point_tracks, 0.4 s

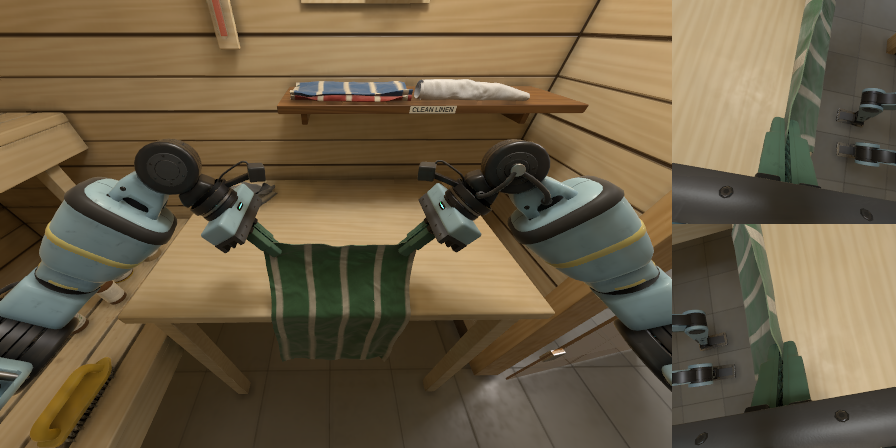R 135 46 436, -55 62 56, 0 -67 74, 2. L -120 47 435, 54 62 57, 0 67 -74, 2. Base. Head 0 42. Camera 1263, 0 -75 -67
0: (457.4, 205.6, 0.369)
1: (406.0, 250.8, 0.428)
2: (403.3, 242.4, 0.444)
10: (222.5, 206.2, 0.367)
11: (272.2, 251.8, 0.426)
12: (274.5, 243.2, 0.443)
base: (0.000, 0.000, 0.000)
head: (-0.002, 0.732)

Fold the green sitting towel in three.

0: (456.7, 205.2, 0.371)
1: (405.6, 250.0, 0.431)
2: (403.2, 242.4, 0.445)
10: (223.1, 206.0, 0.369)
11: (272.6, 251.2, 0.429)
12: (274.7, 243.5, 0.444)
head: (-0.004, 0.732)
